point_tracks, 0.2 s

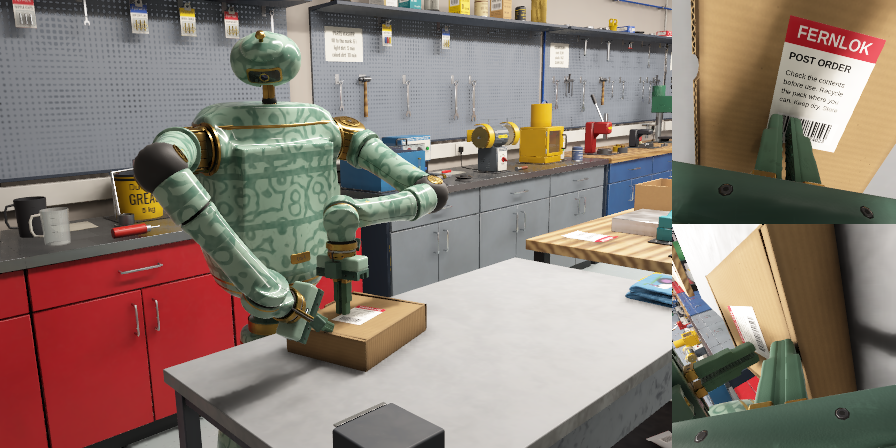R -19 214 1257, 54 42 73, -33 90 -28, 0. L 16 189 1343, 3 99 14, 81 6 -58, 5. Base. Camera 525, -4 -98 -19
0: (292.0, 307.3, 1.169)
1: (327.5, 320.8, 1.260)
2: (324.3, 329.9, 1.254)
10: (340.9, 254.7, 1.326)
11: (346.8, 308.2, 1.336)
12: (337.5, 306.5, 1.350)
base: (0.000, 0.000, 0.000)

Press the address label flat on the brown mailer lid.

0: (292.5, 308.0, 1.171)
1: (327.8, 321.7, 1.261)
2: (324.6, 330.8, 1.256)
10: (348.4, 251.8, 1.351)
11: (354.6, 304.3, 1.361)
12: (344.6, 302.6, 1.377)
